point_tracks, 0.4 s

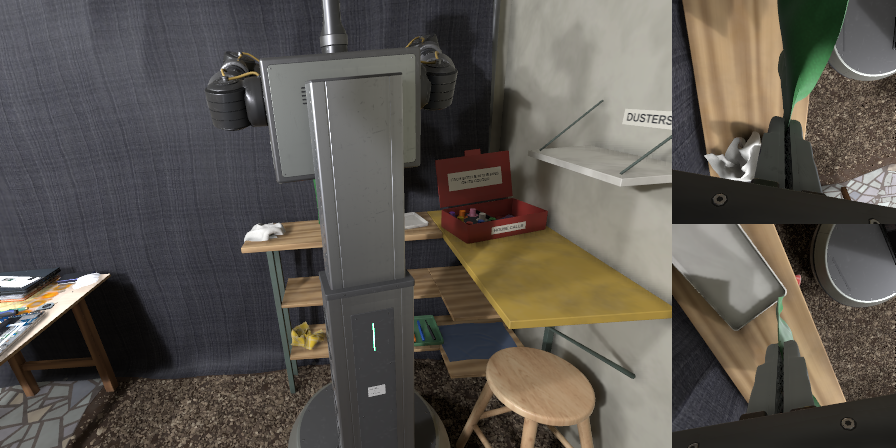R 129 -214 1297, 9 93 35, -19 37 -91, 3. L -81 -208 1328, 8 93 35, -18 36 -91, 2. Base. Camera 548, -8 -93 -36
0: (367.6, 133.2, 1.254)
1: (369.7, 165.3, 1.307)
2: (369.0, 166.6, 1.287)
10: (310.6, 136.9, 1.285)
11: (313.2, 169.5, 1.318)
12: (314.6, 168.2, 1.338)
base: (0.000, 0.000, 0.000)

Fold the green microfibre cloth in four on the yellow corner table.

0: (371.9, 125.7, 1.267)
1: (373.1, 157.9, 1.320)
2: (373.8, 158.9, 1.300)
10: (314.4, 131.0, 1.263)
11: (317.6, 164.2, 1.295)
12: (317.7, 163.1, 1.316)
